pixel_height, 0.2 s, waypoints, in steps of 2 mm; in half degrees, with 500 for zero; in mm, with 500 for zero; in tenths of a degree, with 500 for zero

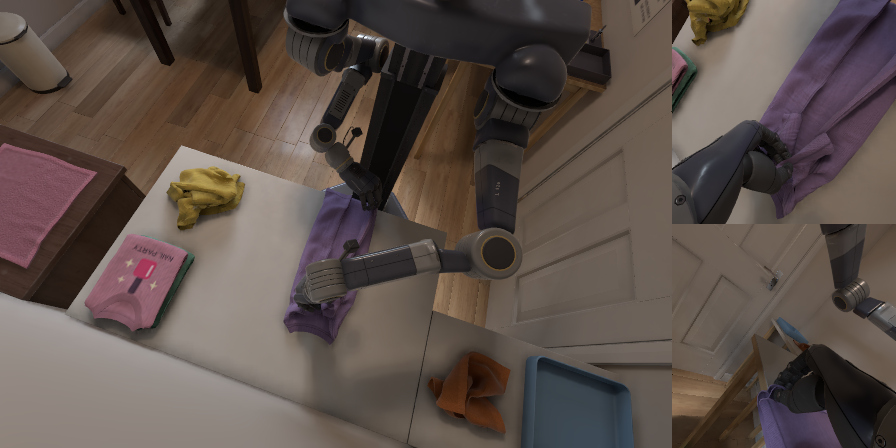R 172 802 439, 37 87 -34, 64 -50 -58, 0, tips 15 39 125, 22 53 126, 4 53 126, -13 47 121, -28 49 109. L 35 791 146, 41 87 -29, 71 -50 -50, 1, tips 16 -42 122, 21 -58 124, 4 -59 124, -12 -56 122, -28 -59 109. Base. Camera 1615, 7 91 41, 100 -7 0

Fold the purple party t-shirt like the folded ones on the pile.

R372201406501499501500t502516494i499490496m500495497r500500500l500500500 L325298412500500500499t500498499i500503499m500500500r500500500l500500500 B500500500
